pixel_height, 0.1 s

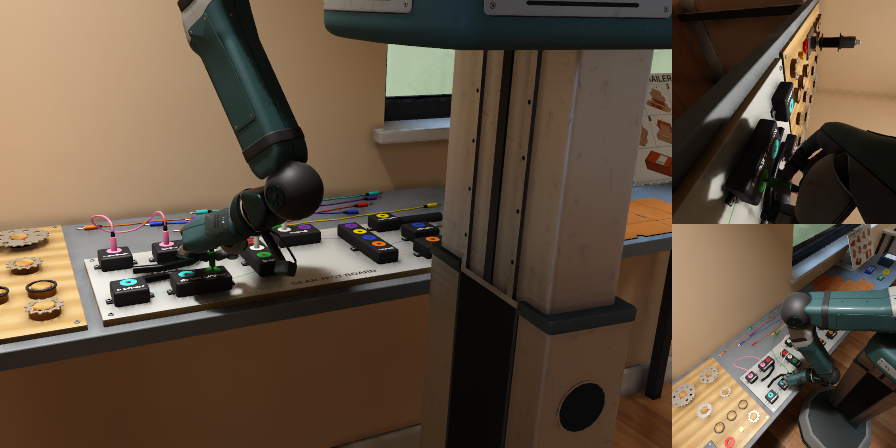R -182 372 978, -10 66 75, -99 -3 -11, 0, tips 17 37 105, 19 56 108, 6 44 63. Base. Camera 426, 1 31 95, 100 -2 0

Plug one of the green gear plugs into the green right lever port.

R212258052478514501500t501502499i501497499m500501500 B500500500
